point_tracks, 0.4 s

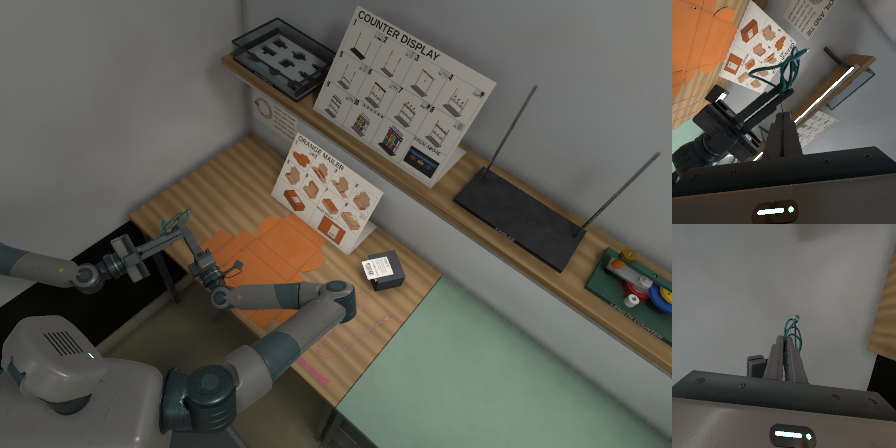R -470 8 1355, -56 -81 19, -25 38 89, 5. L -464 32 1303, 80 -45 39, -36 -89 -28, 1. Base. Camera 2308, 11 -56 -82
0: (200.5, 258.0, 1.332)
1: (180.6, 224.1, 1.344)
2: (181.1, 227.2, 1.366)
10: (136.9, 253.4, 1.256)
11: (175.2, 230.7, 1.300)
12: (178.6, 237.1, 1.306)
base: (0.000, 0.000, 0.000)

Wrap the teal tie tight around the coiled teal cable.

0: (200.6, 258.0, 1.333)
1: (180.8, 224.4, 1.347)
2: (181.1, 226.8, 1.364)
10: (135.2, 249.6, 1.254)
11: (173.1, 226.4, 1.302)
12: (177.0, 233.3, 1.303)
